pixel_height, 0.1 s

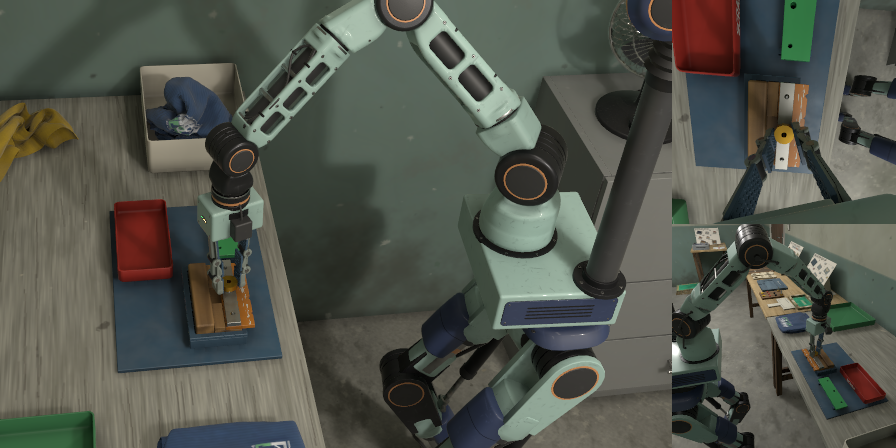R -87 1281 1347, 0 100 0, 86 0 51, 29. Base. Camera 1365, 5 65 76, 100 -8 0

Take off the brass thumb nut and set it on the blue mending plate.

R229277083500447499491 B500500500
